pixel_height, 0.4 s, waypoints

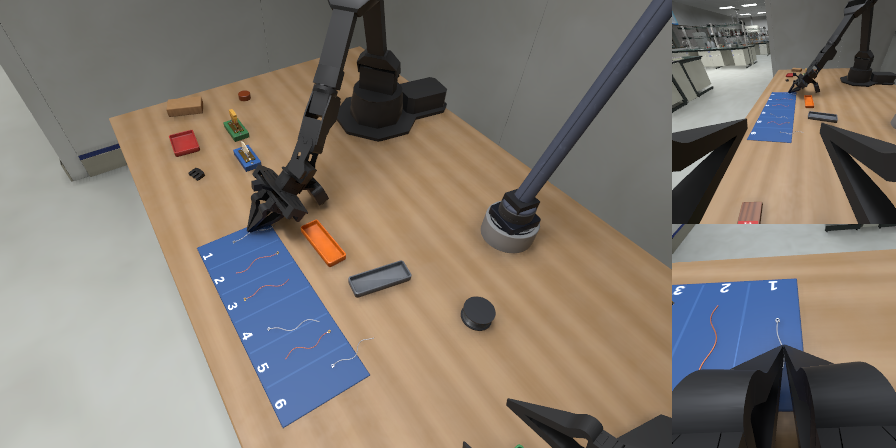R -170 626 558, -59 71 -38, -54 1 84, 0. L 147 425 119, -61 28 74, 79 11 61, 66. Camera 639, -1 74 67, 100 1 0

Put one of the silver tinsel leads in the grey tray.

R263216059500500499499 L496432214
